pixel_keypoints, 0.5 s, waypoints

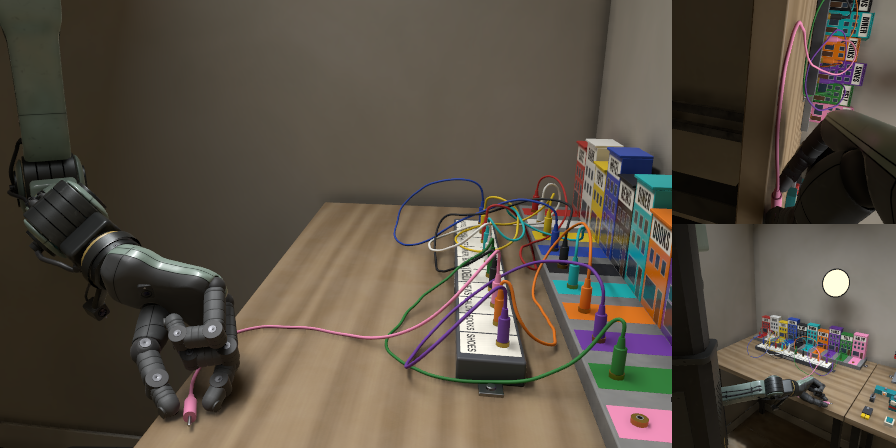R -136 161 586, 20 73 -65, 98 -12 16, 8, tips 17 37 149, 21 75 150, 8 53 90, -14 48 80. Base. Camera 330, -1 -96 -28

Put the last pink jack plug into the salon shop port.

R350605501345762503366757501t503505500i501496500m500500501r500500500 B500500500
